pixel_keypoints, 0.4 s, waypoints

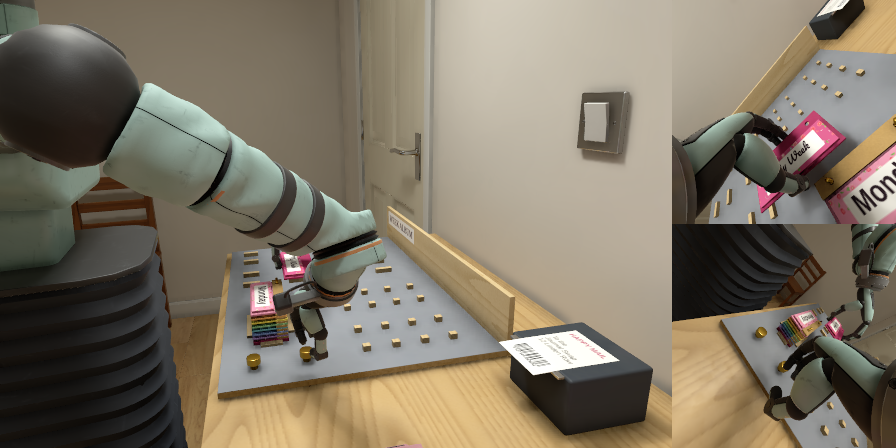R -36 172 616, 4 96 26, -44 -22 87, 16, tips 14 19 92, 14 60 94, 5 36 63. L -73 71 847, 4 96 27, -98 9 -17, 55, tips 13 -6 104, 18 -73 105, 3 -74 105. Base. Camera 392, -4 -96 -27

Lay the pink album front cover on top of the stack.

R468564500488714452460663543t499471511i505527511m500549543 L456462500444557501476552498t500495500i500504500m500501500 B500500500
